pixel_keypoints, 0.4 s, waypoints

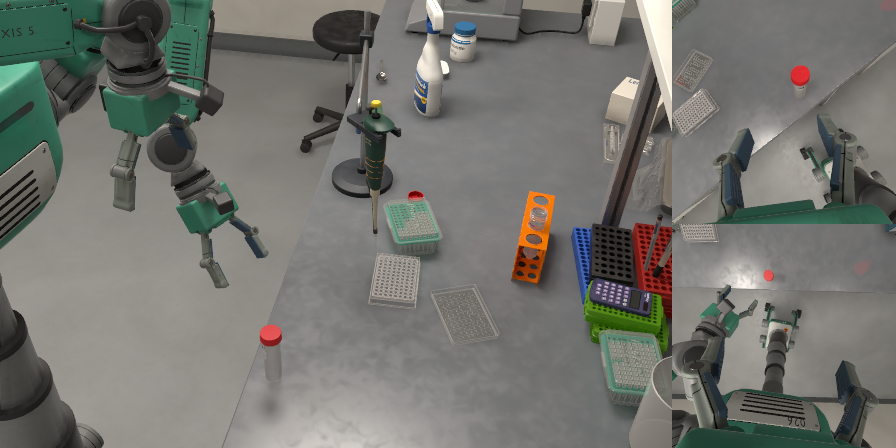R -219 -58 910, 0 77 64, -38 59 -71, 116. L -151 68 1176, 44 86 26, -63 50 -59, 76. Base. Camera 1877, 0 -77 -64

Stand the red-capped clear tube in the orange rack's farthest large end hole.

R310296507354382506294471506 L370463504385584504427537504 B503568377
